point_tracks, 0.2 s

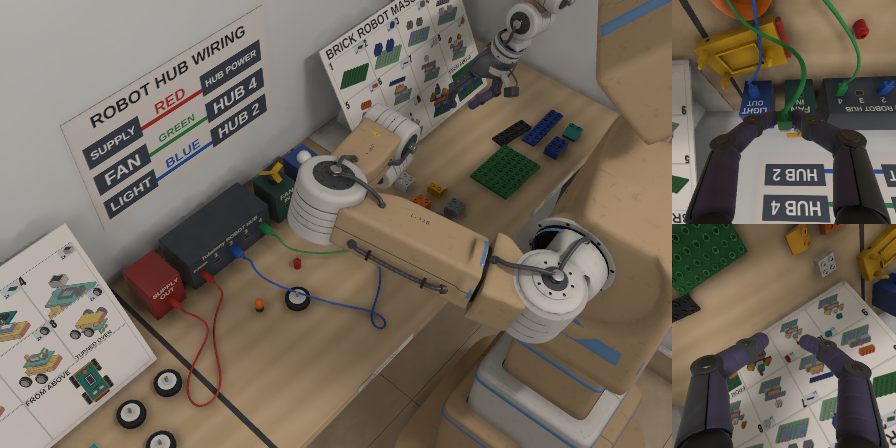R 260 -246 1454, -36 51 78, -90 2 -43, 31, tips 0 -24 146, 0 23 146. L -15 -62 1347, -40 16 90, -70 58 -41, 8, tips 0 13 145, 0 -12 146. Base. Camera 1152, -1 -62 -78
0: (494.7, 61.7, 1.360)
1: (473.3, 102.5, 1.465)
2: (452.7, 101.4, 1.444)
3: (0.000, -0.024, 0.146)
4: (0.000, 0.023, 0.146)
10: (354.0, 176.0, 1.239)
11: (321.9, 194.4, 1.341)
12: (332.5, 185.9, 1.353)
13: (0.000, 0.013, 0.145)
14: (0.000, -0.012, 0.146)
base: (0.000, 0.000, 0.000)

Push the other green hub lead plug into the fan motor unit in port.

0: (494.8, 61.5, 1.360)
1: (473.3, 102.5, 1.465)
2: (452.8, 101.2, 1.444)
4: (0.000, 0.024, 0.146)
10: (350.6, 180.3, 1.244)
11: (318.2, 198.1, 1.345)
12: (325.5, 192.2, 1.354)
13: (0.000, -0.009, 0.133)
14: (0.000, 0.023, 0.125)
